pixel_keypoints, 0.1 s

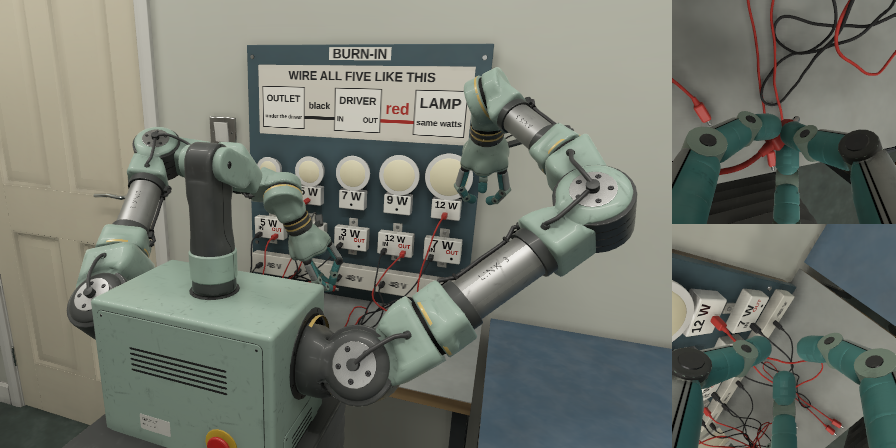R 300 -61 983, 16 66 74, -28 75 -60, 23, tips 0 -19 147, 17 10 146, -17 10 147. L -16 132 1086, 40 82 41, 89 -45 4, 5, tips 0 6 144, 12 -4 146, -12 -4 147. Base. Camera 583, 2 -96 -28

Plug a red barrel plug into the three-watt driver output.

R647388500644445498643464502i500500500m501499499 L482515506505564527499572524t500495497i486506492m515505492
